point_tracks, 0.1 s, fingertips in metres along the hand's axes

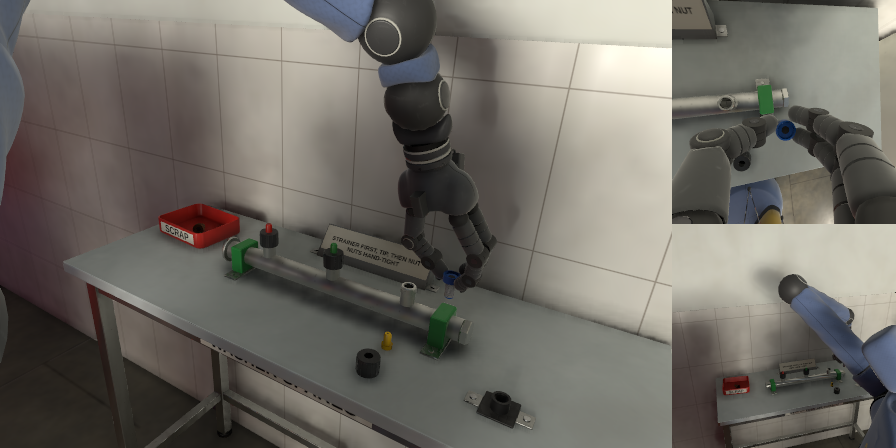R 171 68 708, 28 84 47, 74 12 -66, 14, tips 0 -19 176, 15 14 176, -15 21 178. Base. Camera 1293, 4 -92 -40
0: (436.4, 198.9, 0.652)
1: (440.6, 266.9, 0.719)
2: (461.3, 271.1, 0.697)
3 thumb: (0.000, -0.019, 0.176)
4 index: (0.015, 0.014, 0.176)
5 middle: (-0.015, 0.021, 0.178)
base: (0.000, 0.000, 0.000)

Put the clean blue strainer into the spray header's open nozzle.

0: (410.6, 189.4, 0.696)
1: (420.2, 254.9, 0.759)
2: (431.9, 256.7, 0.746)
3 thumb: (0.000, -0.014, 0.174)
5 middle: (-0.015, 0.014, 0.176)
